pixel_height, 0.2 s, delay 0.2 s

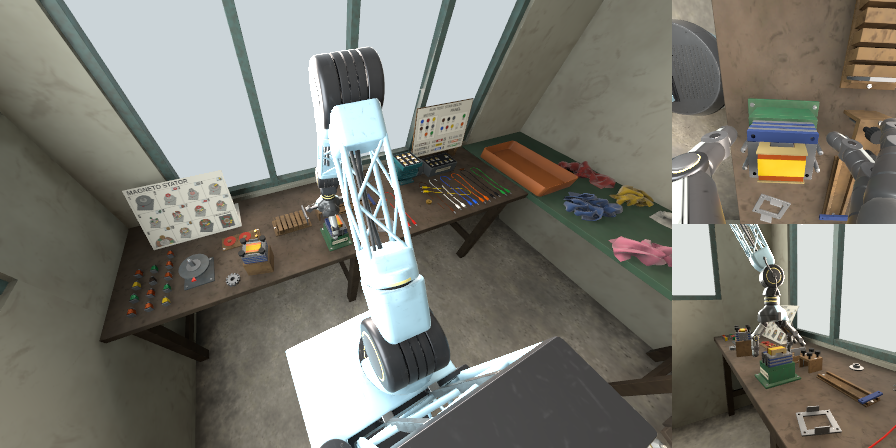R -31 810 698, 1 100 0, -36 0 93, 122, tips 0 -76 176, 30 122 159, 0 70 178, -30 123 158. Camera 925, 0 76 65, 100 0 0

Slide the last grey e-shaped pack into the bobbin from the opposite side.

R328222117500500500496t500504500i500503498m500500500r500501499
